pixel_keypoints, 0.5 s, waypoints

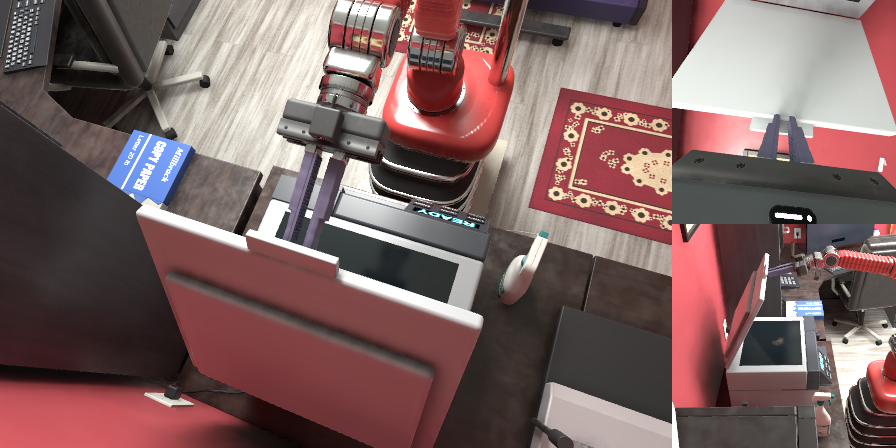R -44 21 590, -29 96 -3, 92 28 -27, 15. Camera 1252, -16 -34 -93

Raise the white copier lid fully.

R474433445427570438458585435
